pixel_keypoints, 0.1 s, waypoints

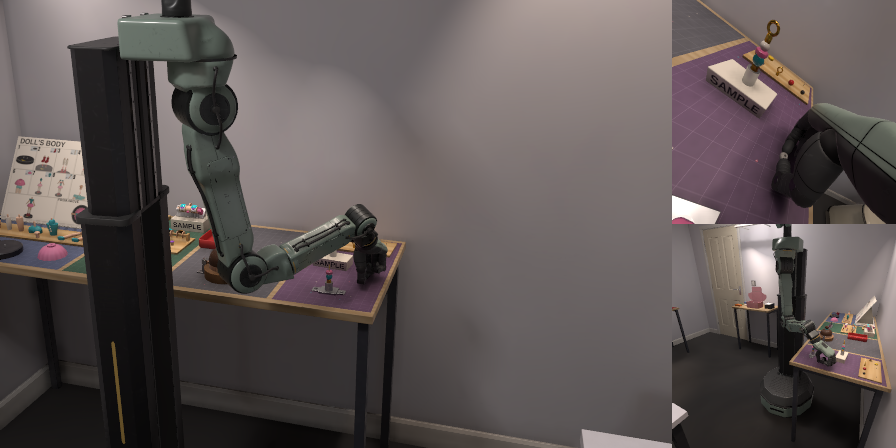R 86 166 1986, -2 94 34, 36 -31 88, 2, tips 22 40 128, 24 69 130, 8 52 89, -13 48 80. Base. Camera 1637, 2 -94 -35

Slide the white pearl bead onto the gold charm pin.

R530527500527586502529584498t501503498i500498499m500500497r500500497 B500500500
